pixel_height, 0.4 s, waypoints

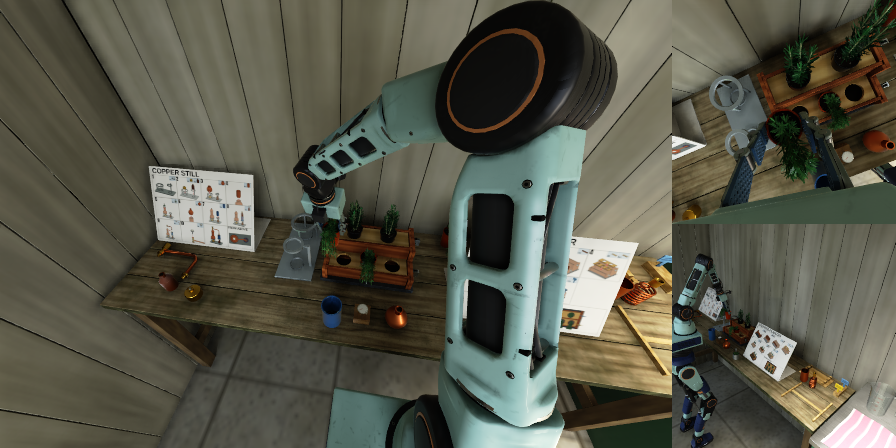R -14 526 515, 11 94 32, 96 -1 -29, 54. Base. Camera 759, 0 71 71, 100 0 0

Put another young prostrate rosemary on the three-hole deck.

R343238173500501500490 B500500500
